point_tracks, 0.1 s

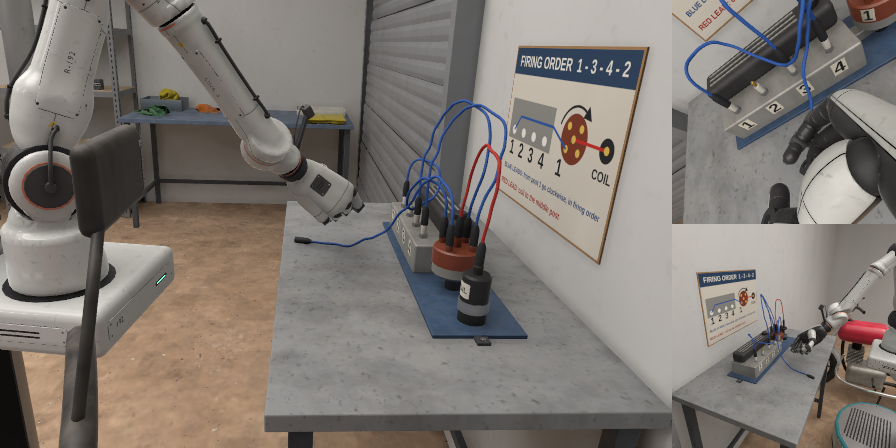R -3 -68 1246, 5 12 99, 82 56 -11, 14, tips 25 42 155, 25 92 157, 9 62 105, -14 57 93, -31 56 84. Base. Camera 474, 4 -94 -33
0: (331.2, 185.3, 1.127)
1: (328.1, 191.2, 1.248)
2: (339.7, 198.9, 1.244)
3: (0.025, 0.042, 0.155)
4: (0.025, 0.092, 0.157)
5: (0.009, 0.062, 0.105)
6: (-0.014, 0.057, 0.093)
7: (-0.031, 0.056, 0.084)
base: (0.000, 0.000, 0.000)

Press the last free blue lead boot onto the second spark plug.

0: (334.8, 187.1, 1.155)
1: (322.4, 194.4, 1.272)
2: (335.1, 199.5, 1.274)
3: (0.025, 0.042, 0.154)
4: (0.025, 0.091, 0.156)
6: (-0.014, 0.057, 0.094)
